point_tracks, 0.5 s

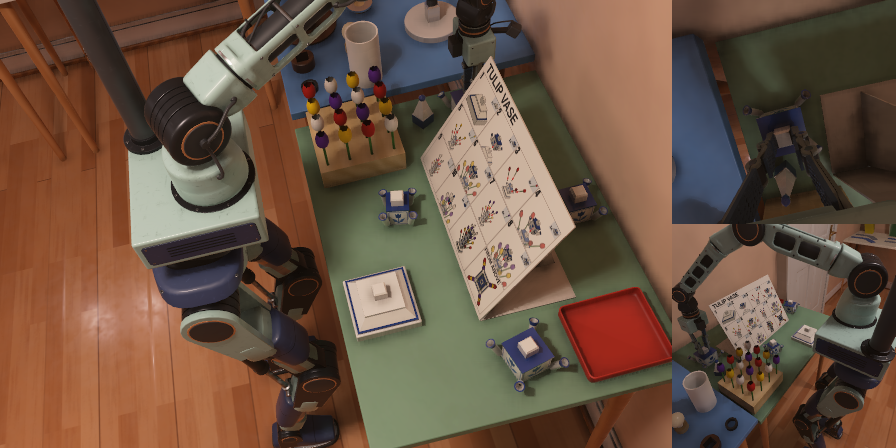R 304 -298 1595, 13 56 82, 25 78 -57, 26. Base. Camera 1212, -13 -56 -82
0: (472.4, 49.2, 1.496)
1: (467.3, 83.0, 1.608)
2: (474.6, 96.7, 1.582)
base: (0.000, 0.000, 0.000)

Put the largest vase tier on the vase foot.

0: (454.7, 19.5, 1.427)
1: (451.2, 57.7, 1.537)
2: (457.6, 69.8, 1.514)
